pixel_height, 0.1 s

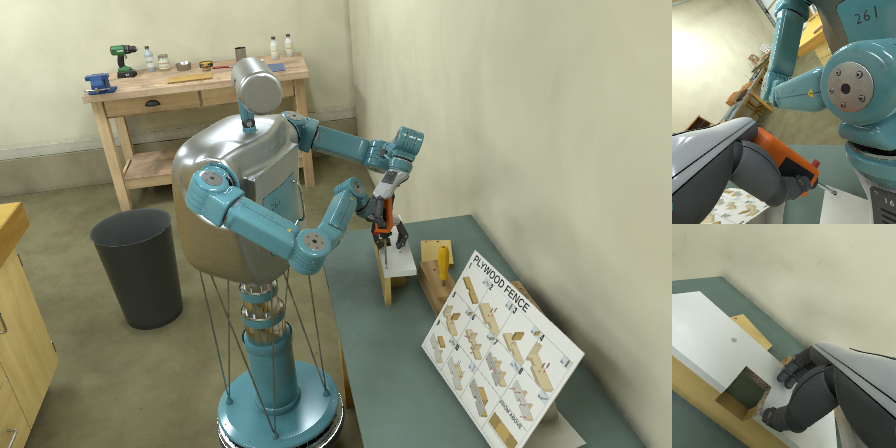R 89 923 1563, 2 100 0, 100 -2 1, 41, tips 15 19 125, 21 74 126, 4 75 126. L 75 774 1448, -2 100 -3, 60 3 80, 33, tips 26 -22 124, 17 -71 125, 4 -67 124. Base. Camera 1055, -4 47 88, 100 8 0

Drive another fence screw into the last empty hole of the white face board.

R388245125499500502485t503505499i500500500m500498500 L385221269500501500485t496454479i503533487m501515494 B500500500
